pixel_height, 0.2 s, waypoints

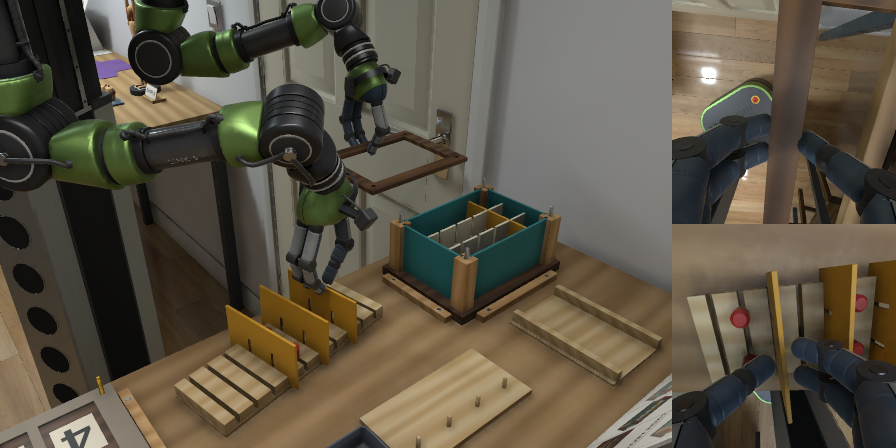R -32 476 696, -10 99 -11, -66 -15 -74, 12, tips 0 -15 145, 12 14 147, -12 14 147. L 45 423 1055, 0 100 0, 61 0 -79, 17, tips 0 18 145, 12 -16 146, -12 -16 146. Base. Camera 566, -1 49 87, 100 2 0

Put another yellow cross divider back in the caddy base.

R320283079500500500489t500504500i500495500m500495500 L365143143500500500485t500477490i500517493m500518492 B500500500
